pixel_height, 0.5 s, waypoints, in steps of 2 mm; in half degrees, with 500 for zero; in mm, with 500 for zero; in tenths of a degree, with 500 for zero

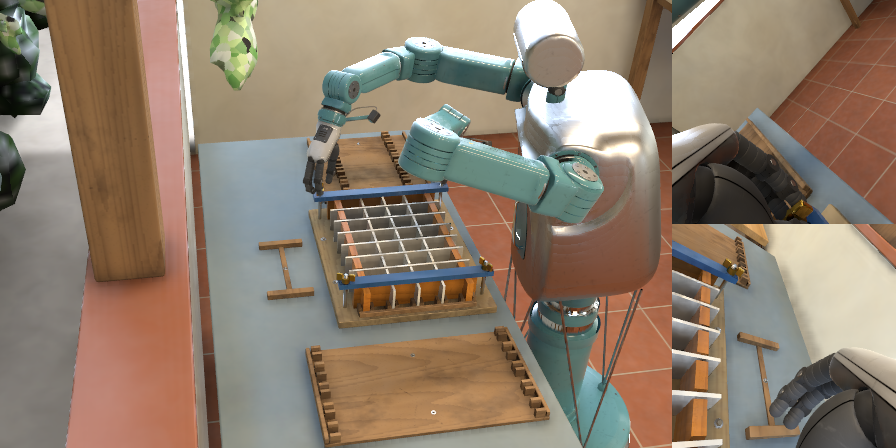R -11 996 1618, 0 100 0, -50 0 -87, 40, tips 15 20 124, 24 74 125, 6 75 125. L 275 1019 1703, 1 100 3, 0 3 -100, 8, tips 15 -34 124, 23 -55 125, 6 -58 125. Base. Camera 1933, 1 56 83, 100 -2 0

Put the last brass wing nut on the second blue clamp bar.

R322183468500500500499t500500500i500500500m500500500 L442177452500500500492t500491497i500503499m500507497 B500500500
